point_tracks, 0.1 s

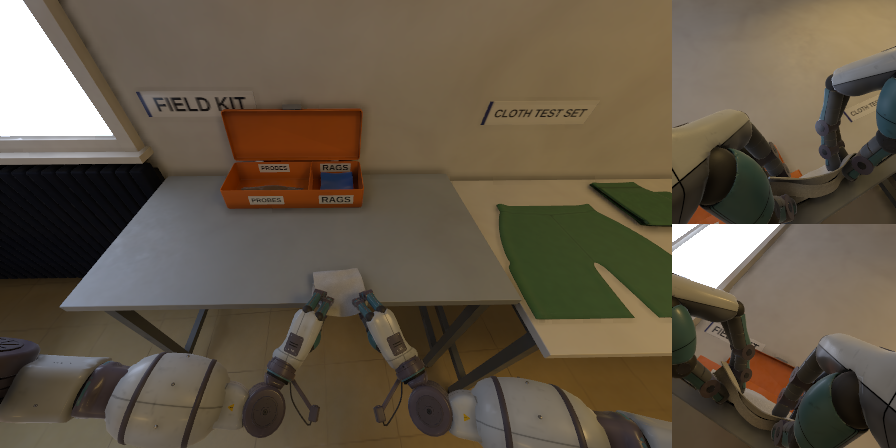R 64 220 647, -38 -22 90, -21 -93 -32, 0, tips 21 49 152, 29 69 154, 6 69 154. L -27 218 648, 36 -24 90, -19 93 32, 0, tips 22 -50 152, 29 -71 154, 6 -70 154. Base. Head 0 45. Camera 1447, 0 -71 -71
0: (384.2, 333.4, 0.539)
1: (359.7, 308.1, 0.650)
2: (358.4, 301.9, 0.644)
3: (0.021, 0.049, 0.152)
4: (0.029, 0.069, 0.154)
5: (0.006, 0.069, 0.154)
10: (303.6, 333.4, 0.540)
11: (324.4, 307.4, 0.651)
12: (325.7, 301.3, 0.645)
13: (0.022, -0.050, 0.152)
14: (0.029, -0.071, 0.154)
15: (0.006, -0.070, 0.154)
base: (0.000, 0.000, 0.000)
head: (0.001, 0.786)

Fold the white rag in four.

0: (384.4, 332.2, 0.539)
1: (359.7, 307.5, 0.650)
2: (358.3, 301.4, 0.644)
3: (0.024, 0.067, 0.145)
4: (0.029, 0.057, 0.149)
5: (0.006, 0.063, 0.151)
10: (303.6, 332.6, 0.539)
11: (324.4, 307.1, 0.651)
12: (325.7, 300.9, 0.644)
13: (0.024, -0.069, 0.145)
14: (0.029, -0.057, 0.149)
15: (0.006, -0.064, 0.151)
